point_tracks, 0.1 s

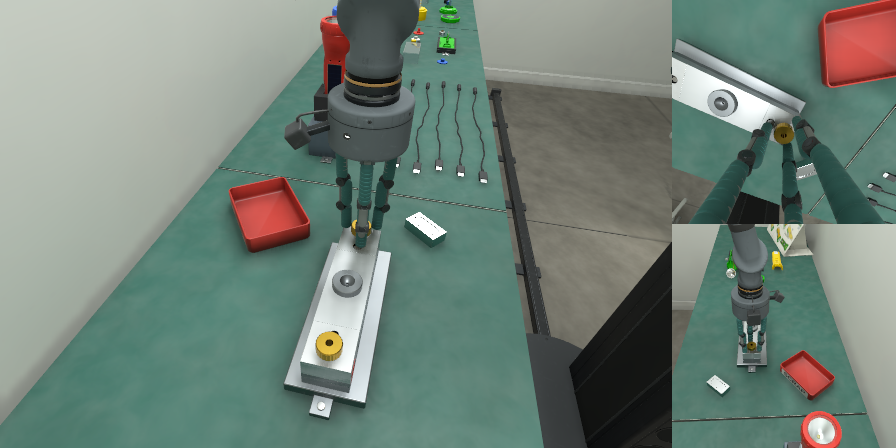R 38 2 572, -1 75 66, -83 -38 41, 38. Camera 462, 2 -75 -66
0: (366.1, 153.7, 0.493)
1: (377.7, 231.9, 0.560)
2: (344.4, 217.1, 0.584)

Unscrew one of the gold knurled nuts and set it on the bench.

0: (366.1, 153.6, 0.493)
1: (371.5, 230.5, 0.562)
2: (350.3, 218.5, 0.582)
